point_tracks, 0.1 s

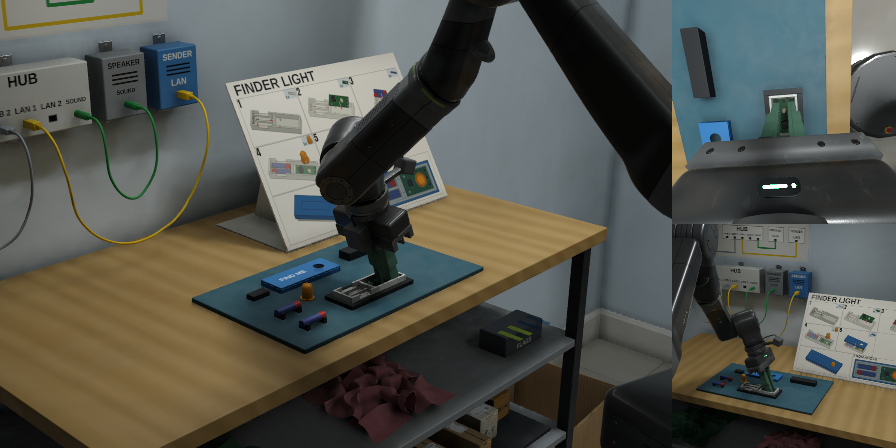R 76 74 1481, 24 79 56, 73 23 -65, 10. Camera 602, 0 -94 -34
0: (367.6, 208.4, 1.414)
1: (378.0, 269.1, 1.491)
2: (393.0, 274.3, 1.471)

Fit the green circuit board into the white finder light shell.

0: (366.7, 199.9, 1.406)
1: (375.6, 261.4, 1.484)
2: (391.6, 267.2, 1.463)
